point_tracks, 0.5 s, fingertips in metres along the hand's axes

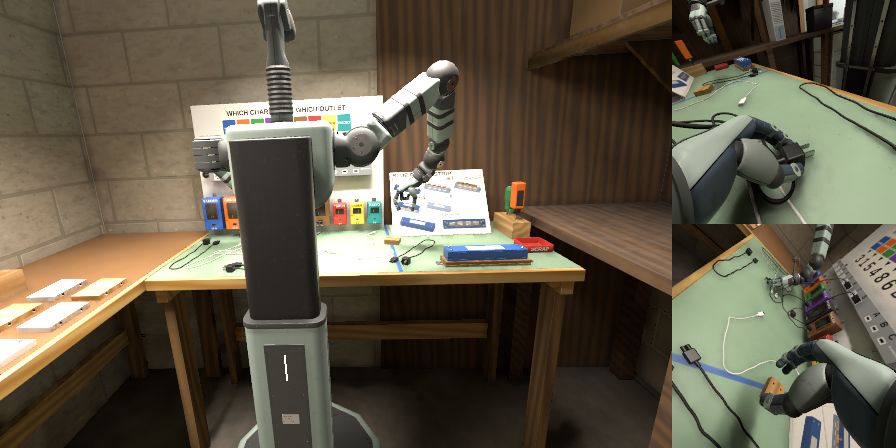R 257 -60 1255, 5 97 25, -89 -7 46, 38, tips 13 14 104, 20 65 105, 5 65 105, -8 34 55. L -263 105 1329, -9 93 -36, -98 -1 21, 19, tips 12 -23 104, 19 -55 105, 6 -54 105, -8 -34 54. Base. Camera 447, -5 -97 -25
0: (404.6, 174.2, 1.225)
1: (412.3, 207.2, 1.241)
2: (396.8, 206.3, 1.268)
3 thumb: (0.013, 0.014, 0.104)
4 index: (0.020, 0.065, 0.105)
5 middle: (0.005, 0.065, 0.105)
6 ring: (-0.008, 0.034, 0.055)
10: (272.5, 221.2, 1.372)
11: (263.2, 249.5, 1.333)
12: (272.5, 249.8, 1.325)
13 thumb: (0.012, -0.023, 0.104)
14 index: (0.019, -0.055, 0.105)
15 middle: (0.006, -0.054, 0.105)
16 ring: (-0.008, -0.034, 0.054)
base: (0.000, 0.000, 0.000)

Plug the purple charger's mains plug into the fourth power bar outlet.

0: (404.6, 174.2, 1.224)
1: (412.3, 207.2, 1.241)
2: (396.8, 206.3, 1.268)
3 thumb: (0.013, 0.015, 0.104)
4 index: (0.019, 0.064, 0.105)
10: (261.8, 204.7, 1.360)
11: (257.9, 232.8, 1.314)
12: (264.0, 232.4, 1.314)
13 thumb: (0.015, -0.046, 0.096)
14 index: (0.018, -0.042, 0.102)
15 middle: (0.005, -0.043, 0.100)
16 ring: (-0.008, -0.034, 0.050)
